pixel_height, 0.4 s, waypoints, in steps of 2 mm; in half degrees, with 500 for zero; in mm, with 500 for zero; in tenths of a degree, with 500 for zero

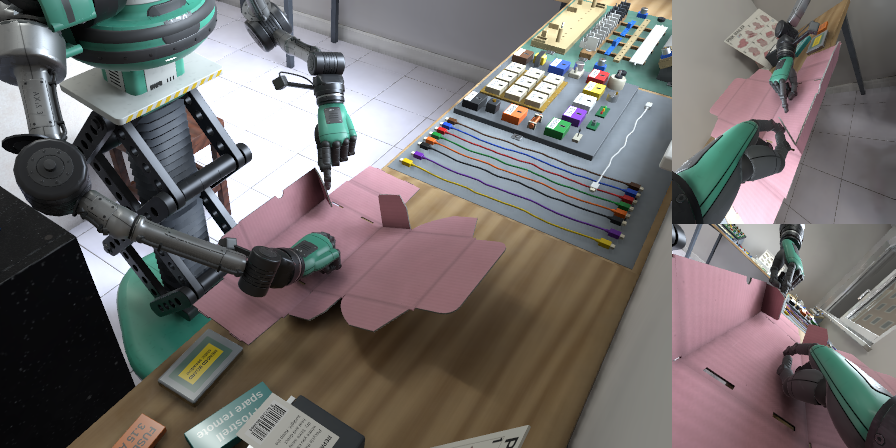R -16 788 747, 24 93 27, 54 -36 76, 0, tips 33 78 95, 29 110 121, 5 41 64, -10 37 59, -22 38 54. L -1 719 980, 3 99 -10, -18 10 98, 0, tips 32 -78 95, 28 -109 122, 5 -40 64, -10 -37 58, -22 -37 55. Base. Camera 1535, 1 67 75, 100 -2 0

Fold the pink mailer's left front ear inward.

R316275364494499504500t499500500i499473506m500500500r500500500l500500500 L327164414498511500500t499500501i501497499m500500500r500500500l500500500 B500500500
